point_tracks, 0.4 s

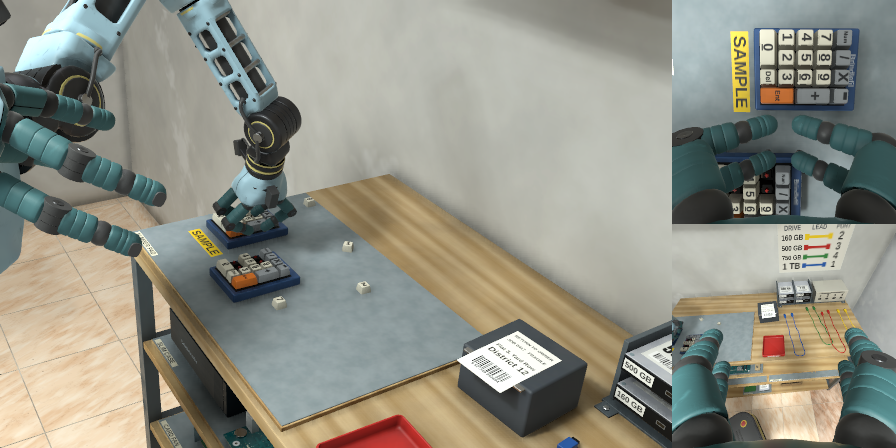R -158 -34 553, 76 26 60, 46 45 -77, 112, tips 19 -66 131, 19 66 131, -19 66 131, -19 -66 131. L -143 6 1341, -22 70 68, 85 -20 49, 10, tips 19 14 109, 19 -13 109, -19 -15 109, -19 15 109. Base. Camera 705, 5 -88 -48
0: (-77.7, 114.9, 0.481)
1: (86.6, 138.5, 0.604)
2: (132.2, 215.7, 0.503)
3: (0.019, -0.066, 0.131)
4: (0.019, 0.066, 0.131)
5: (-0.019, 0.066, 0.131)
6: (-0.019, -0.066, 0.131)
10: (261.2, 173.6, 1.259)
11: (258.1, 224.8, 1.348)
12: (241.7, 228.6, 1.334)
13: (0.019, 0.014, 0.109)
14: (0.019, -0.013, 0.109)
15: (-0.019, -0.015, 0.109)
16: (-0.019, 0.015, 0.109)
base: (0.000, 0.000, 0.000)

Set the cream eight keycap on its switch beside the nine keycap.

0: (-73.8, 114.5, 0.483)
1: (89.2, 138.4, 0.606)
2: (135.1, 215.4, 0.505)
10: (294.9, 143.4, 1.376)
11: (294.4, 194.9, 1.462)
12: (275.8, 198.8, 1.444)
13: (0.019, 0.017, 0.109)
14: (0.019, -0.017, 0.109)
15: (-0.019, -0.018, 0.109)
16: (-0.019, 0.017, 0.109)
